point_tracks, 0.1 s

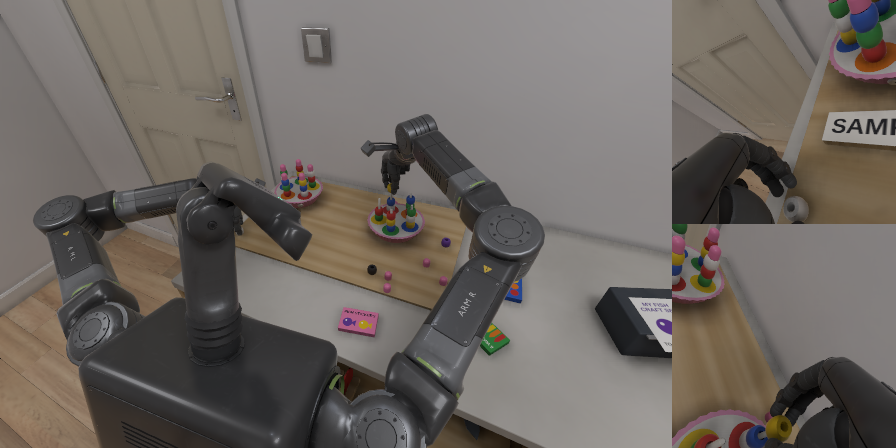R 152 -102 913, 7 77 63, -17 -62 77, 17, tips 15 31 124, 24 63 125, 6 63 125, -10 43 56, -22 42 51. L -283 7 973, 7 77 64, 32 59 -74, 30, tips 15 -25 125, 24 -70 126, 6 -69 125, -10 -40 66, -22 -39 59. Base. Camera 1403, -7 -77 -64
0: (392.4, 145.1, 0.837)
1: (392.9, 189.3, 0.899)
2: (388.8, 182.1, 0.928)
3: (0.015, 0.031, 0.124)
4: (0.024, 0.063, 0.125)
5: (0.006, 0.063, 0.125)
6: (-0.010, 0.043, 0.056)
7: (-0.022, 0.042, 0.051)
10: (225.5, 190.9, 0.896)
11: (238.0, 230.5, 0.954)
12: (236.2, 220.2, 0.991)
13: (0.015, -0.025, 0.125)
14: (0.024, -0.070, 0.126)
15: (0.006, -0.069, 0.125)
16: (-0.010, -0.040, 0.066)
17: (-0.022, -0.039, 0.059)
base: (0.000, 0.000, 0.000)

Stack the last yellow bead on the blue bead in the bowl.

0: (392.2, 150.5, 0.847)
1: (391.9, 192.4, 0.914)
2: (389.4, 187.9, 0.932)
3: (0.015, 0.034, 0.123)
4: (0.023, 0.062, 0.125)
5: (0.007, 0.061, 0.124)
6: (-0.010, 0.042, 0.059)
7: (-0.021, 0.041, 0.053)
10: (226.2, 193.6, 0.901)
11: (238.6, 232.8, 0.959)
12: (236.8, 222.5, 0.997)
13: (0.016, -0.024, 0.125)
15: (0.006, -0.070, 0.125)
16: (-0.010, -0.041, 0.066)
17: (-0.021, -0.039, 0.059)
